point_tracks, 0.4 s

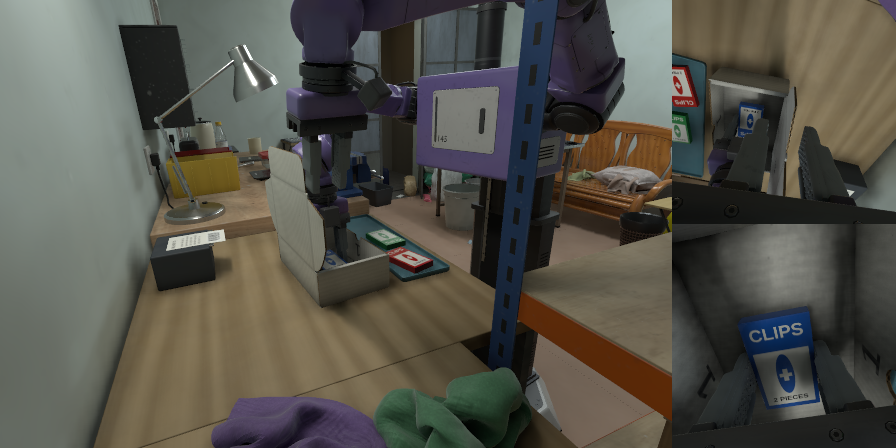R -16 72 726, 11 96 25, 90 -20 39, 53. L -14 -62 504, -3 86 50, -90 20 -40, 30. Base. Camera 340, -6 -94 -33
0: (320.4, 200.9, 0.697)
1: (310.9, 262.6, 0.712)
2: (343.1, 254.1, 0.740)
10: (326.6, 90.3, 0.443)
11: (308.7, 181.9, 0.494)
12: (340.8, 176.5, 0.514)
base: (0.000, 0.000, 0.000)

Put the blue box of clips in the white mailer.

0: (320.9, 207.1, 0.702)
1: (308.5, 269.0, 0.715)
2: (346.1, 258.8, 0.748)
10: (326.8, 90.1, 0.443)
11: (308.9, 181.7, 0.494)
12: (340.9, 176.3, 0.514)
